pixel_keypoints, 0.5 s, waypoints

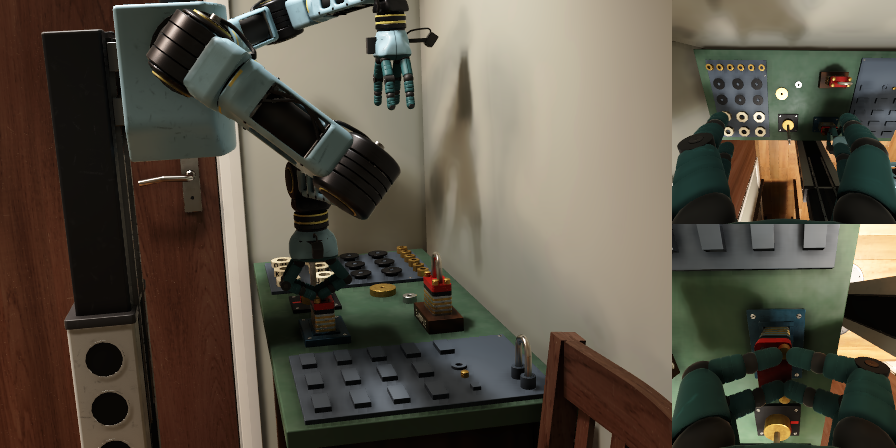R -34 137 1459, 6 98 21, -99 9 -13, 2, tips 19 -9 107, 19 10 107, -19 6 108, -19 -6 108. L 113 -241 1621, 5 98 21, 14 20 -97, 112, tips 19 66 131, 19 -66 131, -19 -66 131, -19 66 131. Base. Camera 1305, -5 -98 -21

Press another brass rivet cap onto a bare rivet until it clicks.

R475513498484611499475612499t500504501i500495500m500498499r500502499 L555221500 B500500500
